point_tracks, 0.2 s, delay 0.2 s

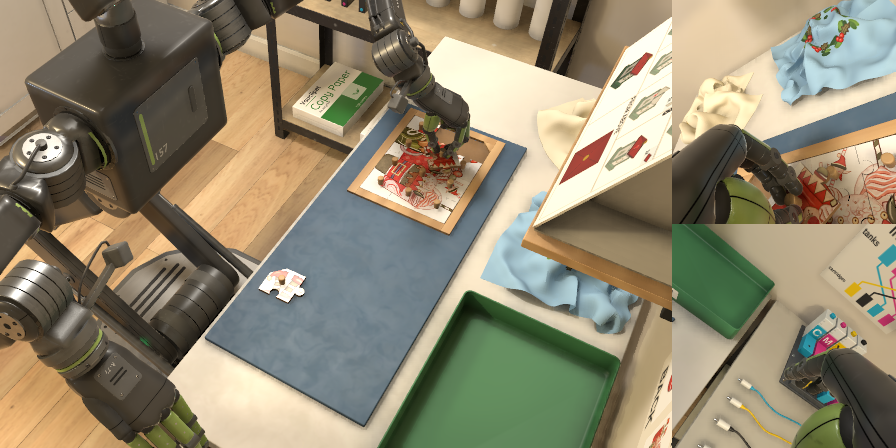R -209 231 823, -1 63 77, 86 39 -32, 96, tips 15 -12 123, 21 106 124, 4 106 125, -13 107 122, -28 104 102. L 204 -144 1331, 1 64 76, -98 -13 12, 5, tips 15 -36 124, 24 -55 126, 6 -56 125, -10 -41 63, -21 -39 57. Base. Camera 1010, 0 -64 -77
0: (135.4, 371.4, 0.730)
1: (119.6, 396.1, 0.841)
2: (196.8, 443.6, 0.804)
3: (0.015, -0.012, 0.123)
4: (0.021, 0.106, 0.124)
5: (0.004, 0.106, 0.125)
6: (-0.013, 0.107, 0.122)
7: (-0.028, 0.104, 0.102)
10: (449.1, 98.2, 1.239)
11: (435.4, 146.7, 1.332)
12: (448.5, 148.2, 1.329)
13: (0.015, -0.036, 0.124)
14: (0.024, -0.055, 0.126)
15: (0.006, -0.056, 0.125)
16: (-0.010, -0.041, 0.063)
17: (-0.021, -0.039, 0.057)
base: (0.000, 0.000, 0.000)

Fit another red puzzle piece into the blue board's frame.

0: (135.4, 371.9, 0.730)
1: (119.6, 396.4, 0.841)
2: (196.7, 444.0, 0.804)
10: (452.6, 84.4, 1.264)
11: (440.7, 133.6, 1.356)
12: (450.8, 132.5, 1.357)
13: (0.015, -0.039, 0.124)
14: (0.024, -0.053, 0.125)
15: (0.006, -0.054, 0.125)
16: (-0.010, -0.041, 0.064)
